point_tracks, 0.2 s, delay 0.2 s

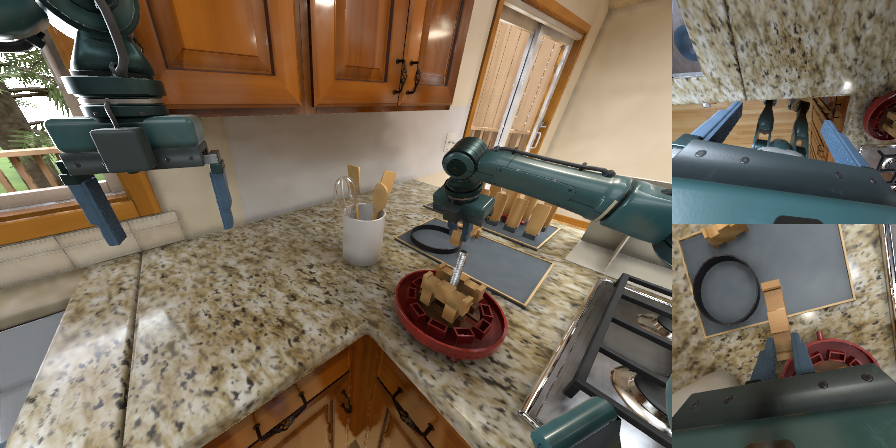R 305 23 554, 31 70 64, 59 39 -71, 21. L -200 1 276, 0 88 48, 95 -15 28, 110. Base. Camera 434, 0 -88 -48
0: (461.1, 194.3, 0.477)
1: (450.5, 229.0, 0.569)
2: (466.8, 235.9, 0.540)
10: (130.3, 116.3, 0.219)
11: (229.8, 216.5, 0.294)
12: (108.0, 232.7, 0.258)
base: (0.000, 0.000, 0.000)

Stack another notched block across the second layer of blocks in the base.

0: (433.9, 197.0, 0.404)
1: (429.4, 237.8, 0.491)
2: (442.5, 244.2, 0.469)
10: (130.1, 116.4, 0.218)
11: (229.7, 216.6, 0.294)
12: (107.9, 232.8, 0.258)
